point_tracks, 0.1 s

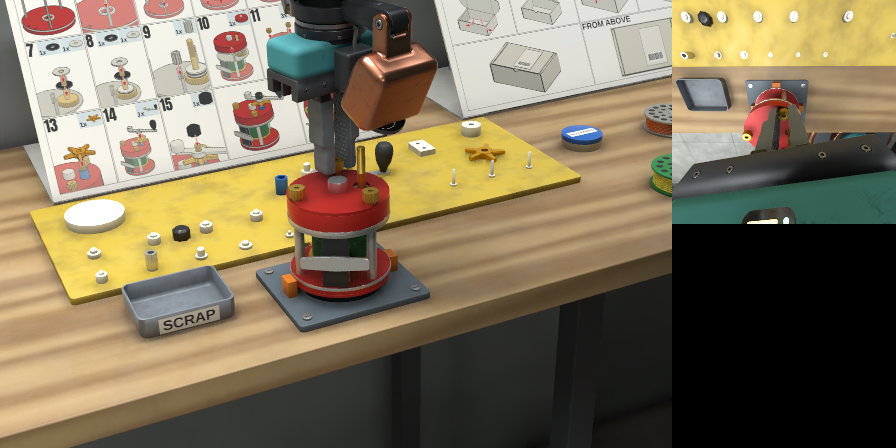R -1 -63 1001, 3 89 45, 79 -30 53, 14. Base. Camera 515, -3 -89 -45
0: (329.7, 31.1, 0.946)
1: (319.7, 160.4, 0.992)
2: (348.2, 150.9, 1.010)
base: (0.000, 0.000, 0.000)

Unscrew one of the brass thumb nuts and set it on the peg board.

0: (329.3, 31.6, 0.946)
1: (322.3, 160.8, 0.992)
2: (345.7, 151.9, 1.009)
